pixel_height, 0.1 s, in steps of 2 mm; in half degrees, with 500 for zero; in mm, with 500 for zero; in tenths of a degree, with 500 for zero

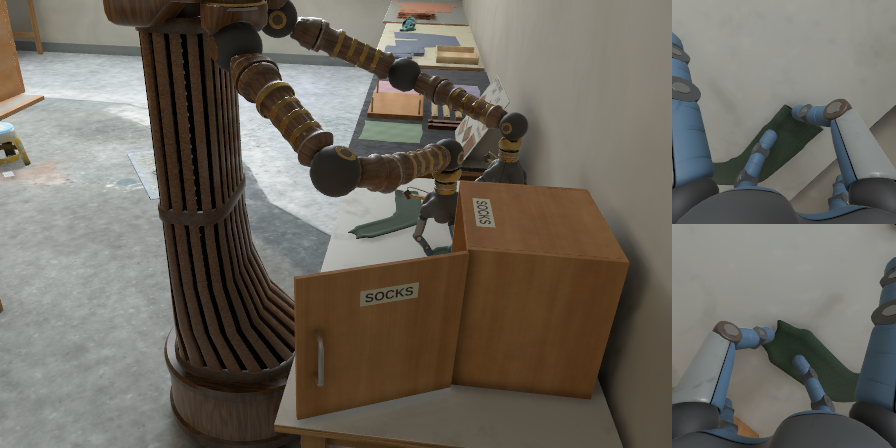R 308 830 1454, 3 100 1, 97 -3 26, 46, tips 0 -33 179, 146 0 158, 0 33 179, -146 0 158. L 527 830 1684, -2 100 -3, 46 4 89, 39, tips 0 29 179, 146 0 158, 0 -29 179, -146 0 158. Base. Camera 1655, 1 46 89, 100 -2 0

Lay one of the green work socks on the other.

R439250409500500500501t500500500i500500500m500500500r500500500 L497214409500500500501t500500500i500500500m500500500r500500500 B500500500
